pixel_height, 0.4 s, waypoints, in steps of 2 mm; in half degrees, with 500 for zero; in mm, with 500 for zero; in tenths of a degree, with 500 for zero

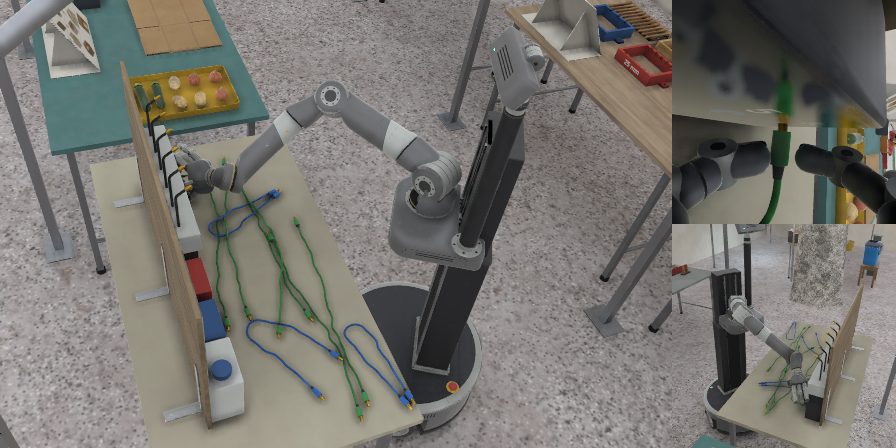R -388 1593 1653, -71 50 49, -22 -83 51, 17, tips 0 -22 158, 30 99 174, 0 19 161, -30 100 175. Base. Camera 2454, 7 73 68, 100 -9 0

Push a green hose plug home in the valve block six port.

R178175430495483513502t500500500i500524485m500502500r500523484 B500500500
